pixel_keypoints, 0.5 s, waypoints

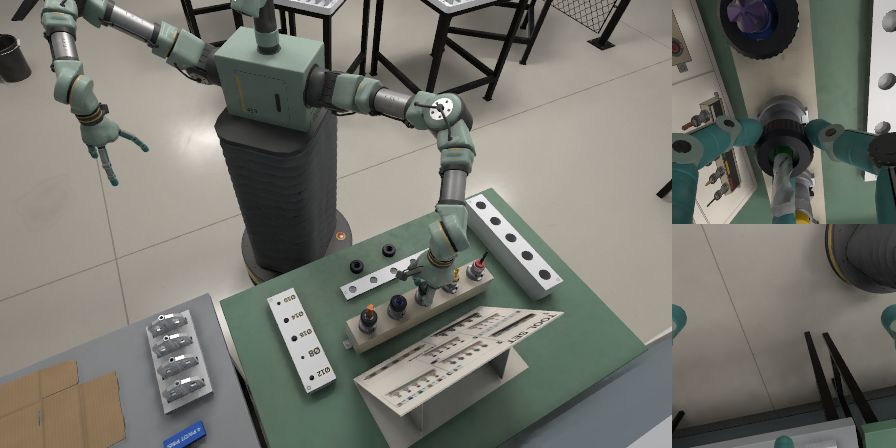R -630 -182 1131, -1 59 81, 95 26 -19, 142, tips 0 -82 147, 71 41 147, -71 41 147. L 234 165 1008, -1 59 81, -74 -54 39, 36, tips 0 26 147, 23 -13 146, -23 -13 146. Base. Camera 1044, 1 -59 -80

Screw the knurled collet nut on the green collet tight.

R263356500 L599559500576596486602591514t500506500i505497500m495497500 B500500500
